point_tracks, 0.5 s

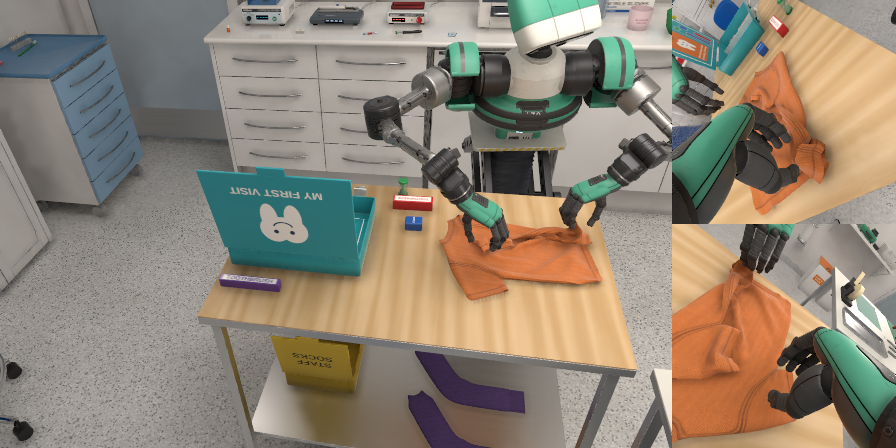R 341 34 1296, 7 79 61, 96 12 -27, 34, tips 15 22 124, 21 71 125, 4 71 125, -12 72 122, -28 73 110. L 602 -8 1369, 4 87 50, 98 7 -19, 30, tips 15 -24 124, 21 -70 125, 4 -70 125, -12 -70 122, -28 -72 109. Base. Camera 1739, -6 -79 -62
0: (486.3, 195.4, 1.223)
1: (469.6, 236.2, 1.303)
2: (493.3, 239.1, 1.289)
3: (0.015, 0.022, 0.124)
4: (0.021, 0.071, 0.125)
5: (0.004, 0.071, 0.125)
6: (-0.012, 0.072, 0.122)
7: (-0.028, 0.073, 0.110)
10: (589.1, 175.4, 1.309)
11: (590.8, 220.4, 1.364)
12: (569.0, 219.1, 1.374)
13: (0.015, -0.024, 0.124)
14: (0.021, -0.070, 0.125)
15: (0.004, -0.070, 0.125)
16: (-0.012, -0.070, 0.122)
17: (-0.028, -0.072, 0.109)
base: (0.000, 0.000, 0.000)

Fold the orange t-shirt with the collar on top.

0: (486.2, 195.3, 1.223)
1: (469.5, 236.1, 1.304)
2: (493.3, 239.0, 1.289)
4: (0.021, 0.071, 0.126)
6: (-0.012, 0.071, 0.122)
10: (582.8, 178.8, 1.367)
11: (585.5, 225.8, 1.401)
12: (564.7, 224.2, 1.411)
13: (0.015, -0.025, 0.124)
14: (0.021, -0.069, 0.125)
15: (0.004, -0.069, 0.125)
16: (-0.013, -0.071, 0.122)
